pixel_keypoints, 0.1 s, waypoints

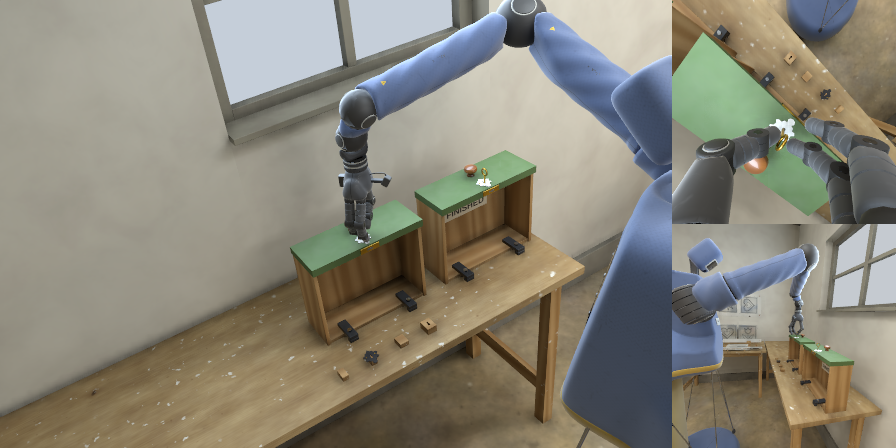R 75 6 1634, 14 82 55, -35 56 -75, 19, tips 0 -16 175, 15 37 178, -15 14 176. Base. Camera 1268, -15 -81 -57

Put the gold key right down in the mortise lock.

R519440505529491506524508496t500488502i500500500m500511502 B499499500
